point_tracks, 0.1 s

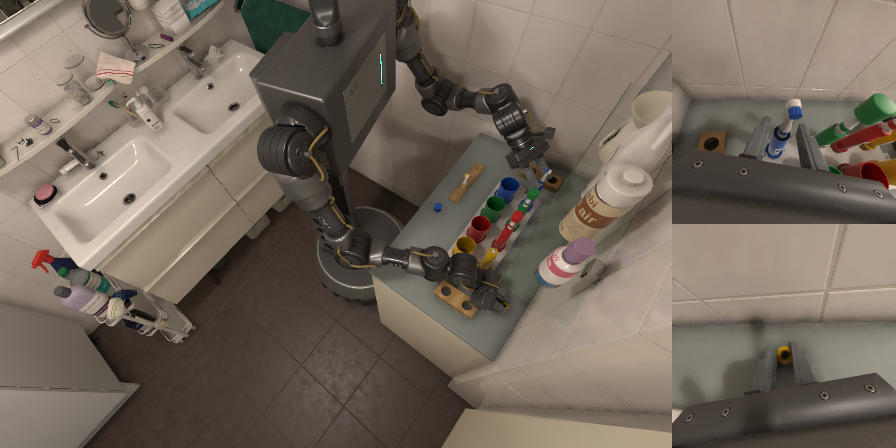R 505 242 1013, 74 56 38, -45 83 -35, 21. L 616 -133 1014, 55 81 18, -80 58 -15, 36. Base. Camera 1093, -16 -46 -88
0: (480.3, 284.3, 0.968)
1: (505.3, 297.6, 1.020)
2: (501.5, 310.1, 1.006)
10: (522.4, 144.3, 0.992)
11: (533.7, 183.8, 1.009)
12: (546.9, 173.4, 1.018)
base: (0.000, 0.000, 0.000)

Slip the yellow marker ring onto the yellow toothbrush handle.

0: (480.4, 283.4, 0.963)
1: (505.3, 297.2, 1.015)
2: (501.9, 308.8, 1.002)
10: (520.4, 142.7, 0.993)
11: (531.8, 182.1, 1.011)
12: (545.0, 171.8, 1.019)
